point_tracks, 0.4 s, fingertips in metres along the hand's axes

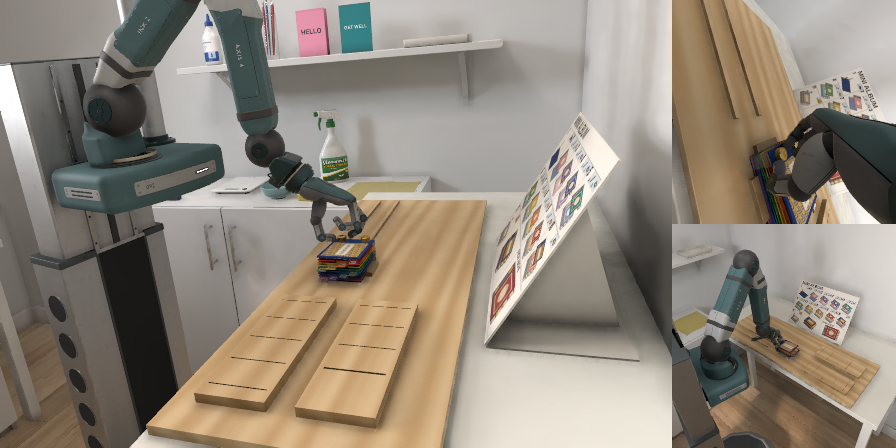R 13 35 1038, 19 98 3, 97 -19 12, 12, tips 17 28 107, 17 66 108, 6 43 74. Base. Camera 414, -9 -95 -31
0: (330.1, 180.8, 1.034)
1: (334.0, 242.4, 1.036)
2: (349.6, 239.2, 1.040)
3 thumb: (0.017, 0.028, 0.107)
4 index: (0.017, 0.066, 0.108)
5 middle: (0.006, 0.043, 0.074)
base: (0.000, 0.000, 0.000)

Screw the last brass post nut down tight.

0: (330.0, 180.9, 1.037)
1: (335.5, 242.1, 1.037)
2: (348.8, 239.3, 1.041)
3 thumb: (0.017, 0.032, 0.107)
4 index: (0.017, 0.061, 0.108)
